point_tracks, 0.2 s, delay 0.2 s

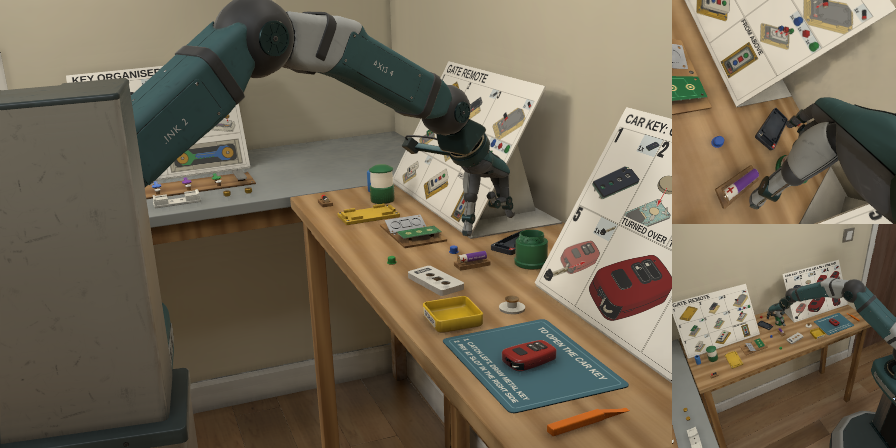R 259 -7 1342, 10 96 28, 74 -26 62, 72, tips 15 -12 123, 15 105 124, 6 43 74. Base. Camera 514, -7 -94 -32
0: (485.2, 149.2, 1.309)
1: (471.5, 226.0, 1.314)
2: (505.0, 212.1, 1.371)
3: (0.015, -0.012, 0.123)
4: (0.015, 0.105, 0.124)
5: (0.006, 0.043, 0.074)
base: (0.000, 0.000, 0.000)

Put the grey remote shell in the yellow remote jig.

0: (513.7, 143.7, 1.353)
1: (500.7, 218.1, 1.359)
2: (532.1, 204.4, 1.415)
4: (0.016, 0.106, 0.124)
